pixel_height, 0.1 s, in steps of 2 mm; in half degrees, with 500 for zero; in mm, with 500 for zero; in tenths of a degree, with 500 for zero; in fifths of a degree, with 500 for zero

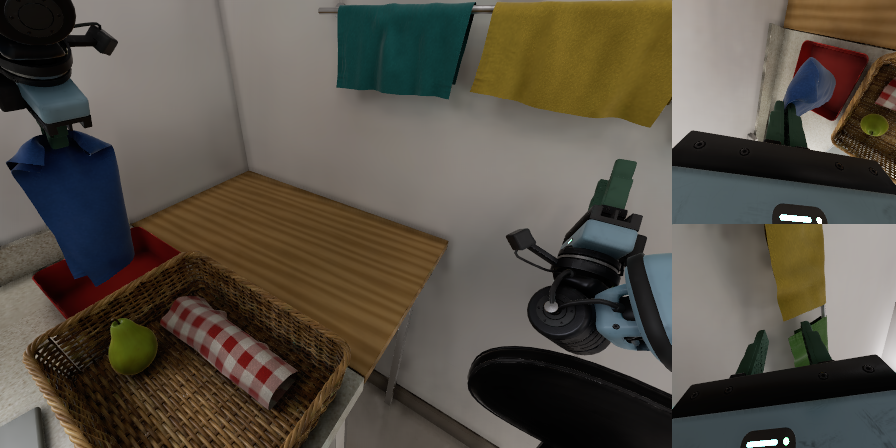R 386 187 375, 44 -62 65, -35 -79 -50, 45. L -402 142 422, -50 79 35, 65 62 -45, 3. Base. Head 10 35. Camera 1392, 0 57 82, 100 0 0

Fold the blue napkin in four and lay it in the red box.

R613179603 L048139623500500500497 B500500500 E500499
